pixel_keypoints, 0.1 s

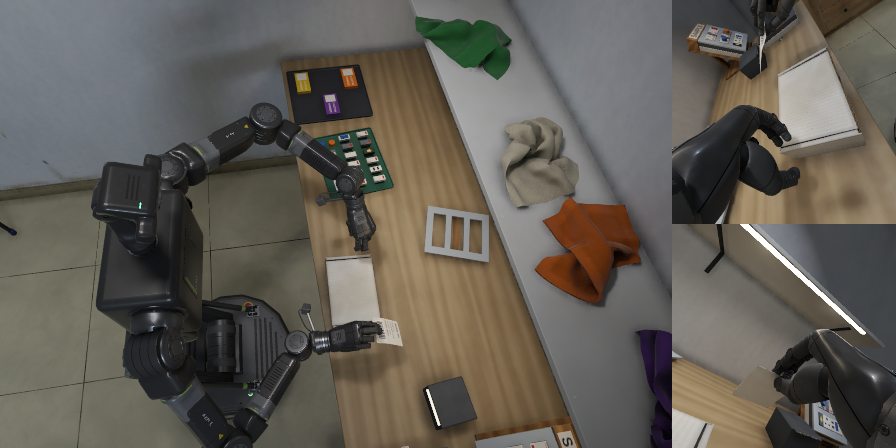R 113 302 1266, 84 12 53, 52 -43 -74, 0, tips 15 41 124, 24 52 126, 6 54 124, -10 43 56, -22 42 51. L 62 52 1444, -4 47 88, -40 -82 42, 37, tips 15 -21 124, 24 -73 125, 6 -73 125, -9 -40 66, -21 -39 59. Base. Camera 2234, 3 -47 -88

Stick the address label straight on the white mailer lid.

R494634518528636516532633516t500506498i499496499m500497498r500500500l501499501 L521496500513510501523536499t500501500i500500500m500500500r500500500l499500499 B500500500
